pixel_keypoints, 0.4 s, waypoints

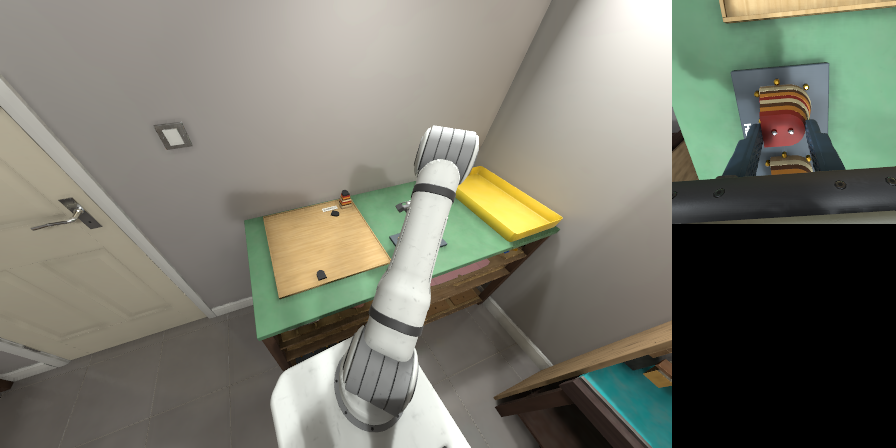R 317 26 937, 0 70 71, -35 -67 66, 43. Base. Head -25 45. Camera 1578, 0 -71 -71

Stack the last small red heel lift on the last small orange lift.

R582475500580517496569499504 B500500500 E500500
